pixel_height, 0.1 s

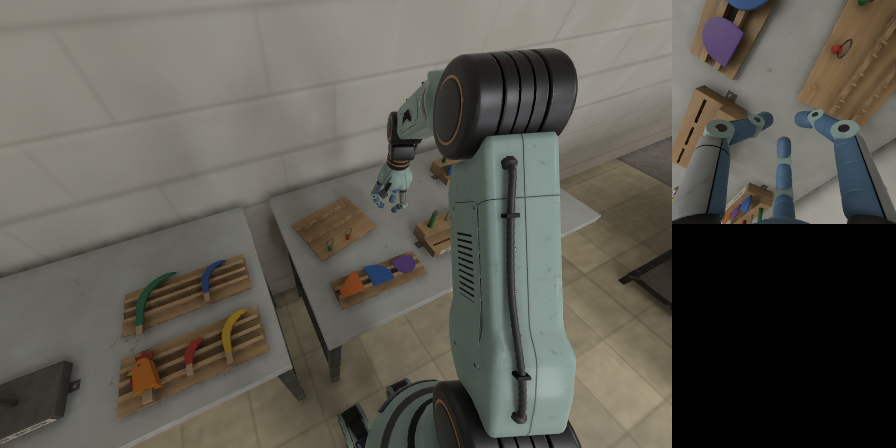R 163 573 564, 1 100 1, -52 0 86, 29, tips 0 -23 147, 20 11 147, -20 11 147. Base. Camera 720, 0 76 65, 100 0 0

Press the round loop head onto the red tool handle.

R370210130500494501501t500500500i500500500m500500500 B500500500
